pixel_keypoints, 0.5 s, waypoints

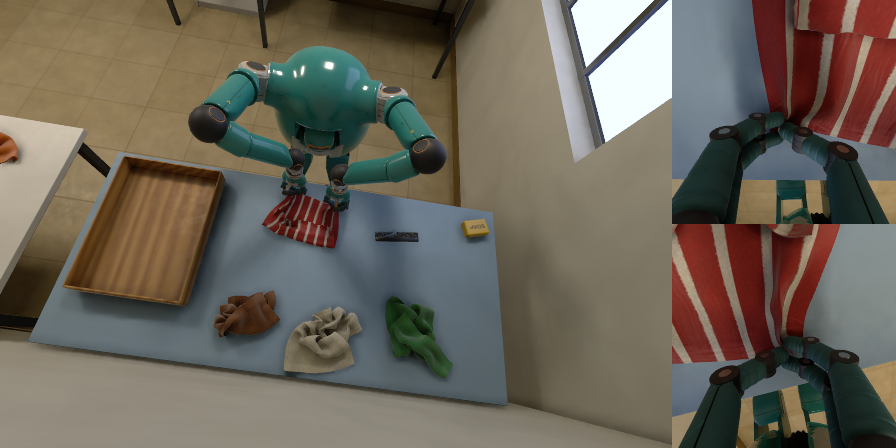R -166 -128 1229, -13 36 92, -92 -38 2, 0, tips 0 -3 140, 12 8 144, -12 3 143. L -1 -72 1224, -8 38 92, -98 -21 0, 0, tips 0 4 141, 12 -8 144, -12 -7 144. Base. Camera 1117, 10 -37 -92

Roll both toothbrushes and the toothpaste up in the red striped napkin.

R457427493460451493454449493t500511495i500487496m500491497 L502450495496471495501472495t500488494i500512495m500512496 B500500500
